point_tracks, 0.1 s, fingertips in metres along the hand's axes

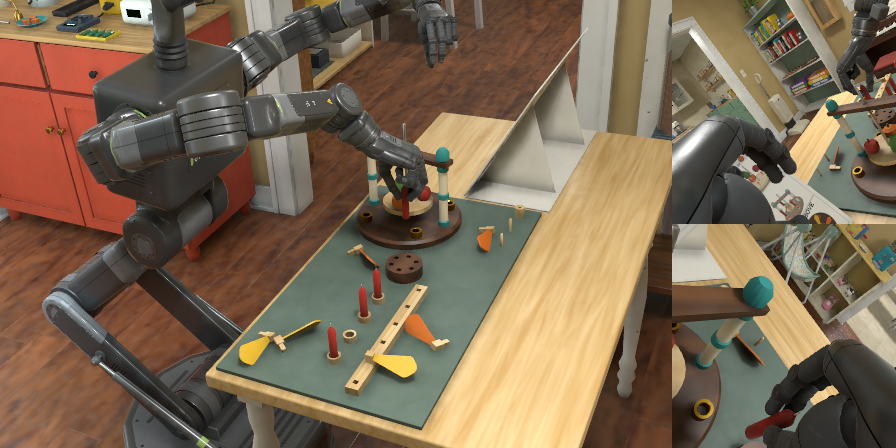R 132 -59 1626, 15 86 49, 99 -11 -9, 6, tips 15 33 124, 24 54 125, 6 55 126, -10 42 57, -22 41 52. L 221 -372 1925, 9 100 0, -15 1 99, 36, tips 15 -21 124, 24 -72 125, 6 -72 125, -10 -40 66, -21 -39 59. Base. Camera 955, -8 -85 -52
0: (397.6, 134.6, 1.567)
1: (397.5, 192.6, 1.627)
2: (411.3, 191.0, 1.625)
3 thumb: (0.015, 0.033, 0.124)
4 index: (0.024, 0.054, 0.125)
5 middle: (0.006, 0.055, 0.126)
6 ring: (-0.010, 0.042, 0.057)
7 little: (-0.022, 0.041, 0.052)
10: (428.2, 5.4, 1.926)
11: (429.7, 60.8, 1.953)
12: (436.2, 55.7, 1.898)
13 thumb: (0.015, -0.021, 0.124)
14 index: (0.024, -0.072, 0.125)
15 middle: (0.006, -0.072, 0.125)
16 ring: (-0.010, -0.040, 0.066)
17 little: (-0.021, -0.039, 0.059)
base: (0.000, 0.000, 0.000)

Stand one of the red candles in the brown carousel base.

0: (406.5, 140.2, 1.615)
1: (407.8, 196.5, 1.674)
2: (418.0, 195.3, 1.672)
3 thumb: (0.014, 0.043, 0.121)
4 index: (0.022, 0.052, 0.124)
5 middle: (0.006, 0.051, 0.124)
6 ring: (-0.010, 0.043, 0.056)
7 little: (-0.021, 0.042, 0.051)
15 middle: (0.005, -0.072, 0.125)
16 ring: (-0.010, -0.040, 0.065)
17 little: (-0.022, -0.040, 0.059)
